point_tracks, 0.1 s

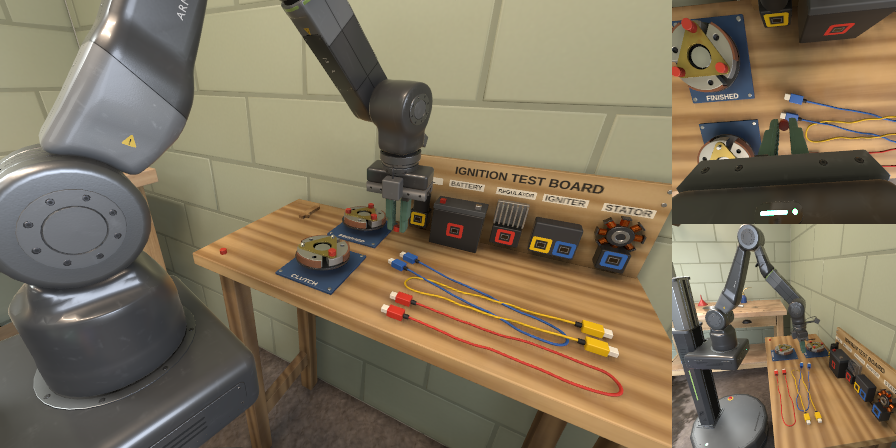R 122 0 611, 8 84 54, 87 22 -45, 14. Camera 354, 1 -90 -43
0: (398.8, 166.4, 0.546)
1: (388.5, 221.1, 0.619)
2: (404.8, 224.8, 0.603)

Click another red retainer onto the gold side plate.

0: (369.1, 164.9, 0.554)
1: (365.2, 219.7, 0.624)
2: (374.3, 221.9, 0.615)
